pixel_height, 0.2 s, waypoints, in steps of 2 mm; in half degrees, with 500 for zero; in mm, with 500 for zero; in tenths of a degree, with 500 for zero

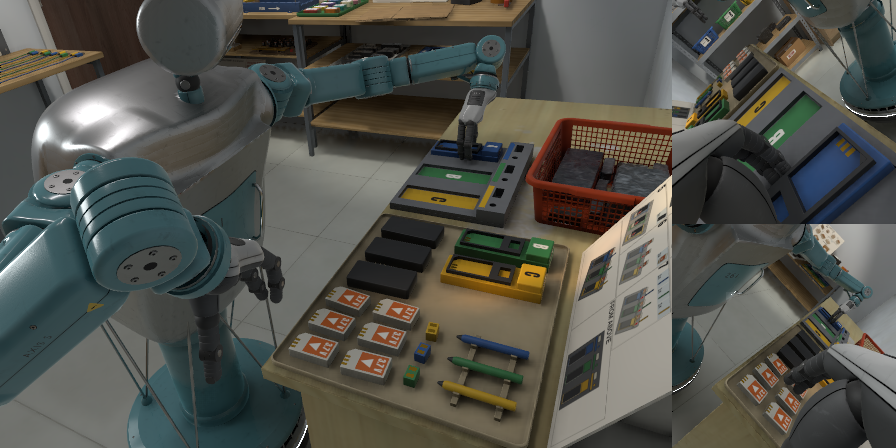R -132 366 389, -1 100 0, 33 0 95, 96, tips 15 -12 123, 21 106 124, 4 106 125. L 272 536 1135, 1 100 1, 45 -1 90, 60, tips 15 -8 124, 21 -83 125, 4 -84 125. Base. Camera 1317, -5 54 84, 100 9 0

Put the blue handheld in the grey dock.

R241326476t500500500i500500500 L468141398500500500515t500505500i500490500m500490500 B500500500
